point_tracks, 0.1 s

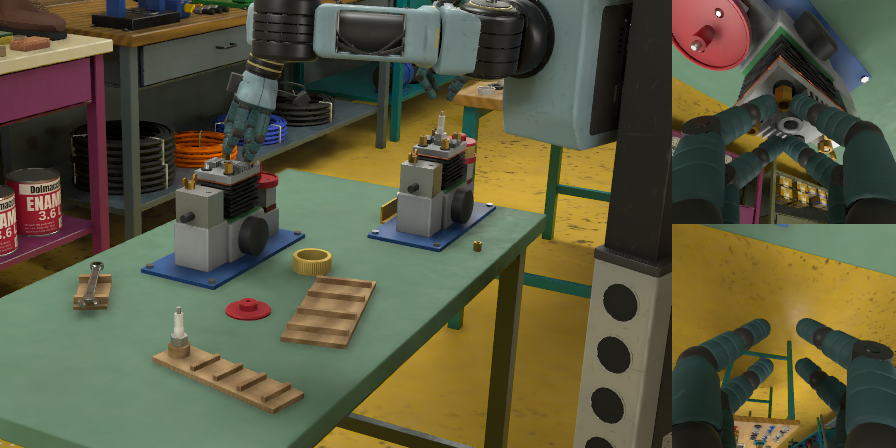R 218 -275 2176, 4 81 58, -97 -10 21, 19, tips 19 -18 131, 19 17 131, -19 17 131, -19 -17 131. L -165 -126 1801, -31 92 24, 24 32 -92, 8, tips 19 12 130, 19 -12 130, -19 -6 128, -19 6 128. Base. Camera 648, 3 -95 -32
0: (442.8, 34.7, 2.107)
1: (451.0, 89.3, 2.172)
2: (432.2, 87.8, 2.180)
3: (0.019, -0.018, 0.131)
4: (0.019, 0.017, 0.131)
5: (-0.019, 0.017, 0.131)
6: (-0.019, -0.017, 0.131)
10: (258.6, 81.1, 1.773)
11: (238.8, 150.7, 1.789)
12: (236.2, 146.5, 1.814)
13: (0.019, 0.012, 0.130)
14: (0.019, -0.012, 0.130)
15: (-0.019, -0.006, 0.128)
16: (-0.019, 0.006, 0.128)
base: (0.000, 0.000, 0.000)

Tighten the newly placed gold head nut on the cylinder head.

0: (443.0, 34.6, 2.107)
1: (451.1, 89.2, 2.172)
2: (432.4, 87.8, 2.180)
10: (258.0, 78.1, 1.775)
11: (240.5, 148.5, 1.786)
12: (235.2, 144.5, 1.810)
13: (0.019, 0.013, 0.130)
14: (0.019, -0.013, 0.130)
15: (-0.019, -0.008, 0.128)
16: (-0.019, 0.007, 0.128)
